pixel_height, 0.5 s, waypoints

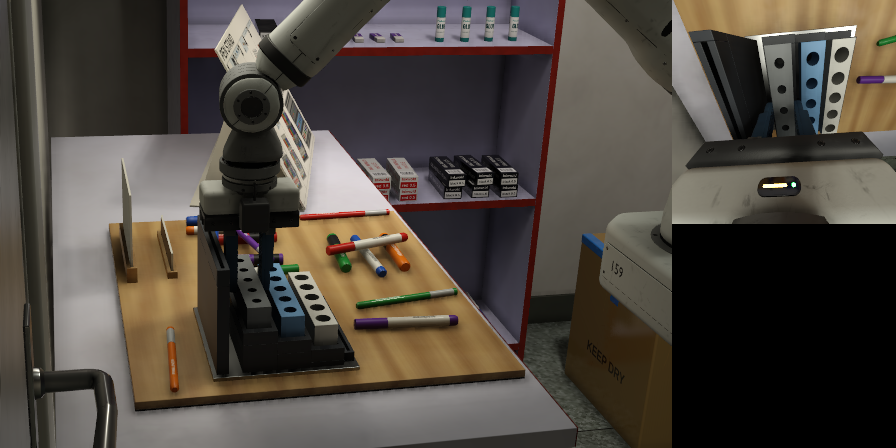R -82 535 1204, 0 100 0, 97 0 25, 28. Base. Camera 630, 2 36 93, 100 -4 0

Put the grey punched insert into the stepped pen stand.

R247278096500500500515 B500500500
